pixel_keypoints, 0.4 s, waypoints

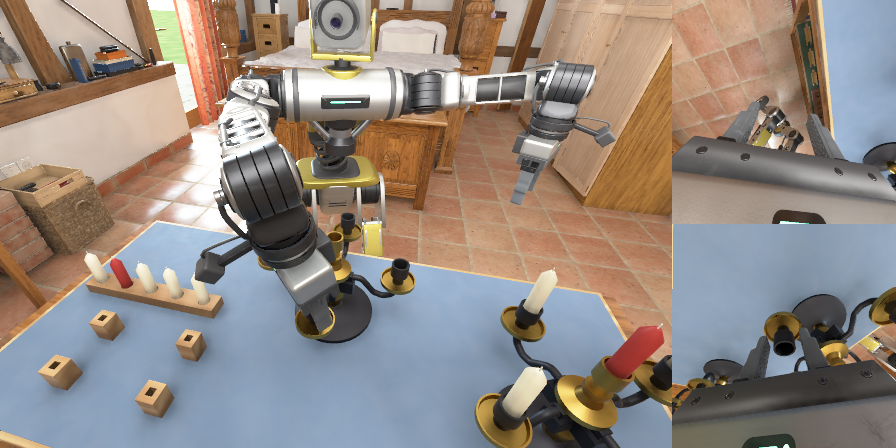R -31 113 425, 17 72 67, -53 -50 68, 42. L 391 -69 653, -1 81 59, -67 43 -60, 67. Base. Camera 488, 1 -81 -59

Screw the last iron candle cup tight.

R475518525497636522458608478 L708366500 B500500500
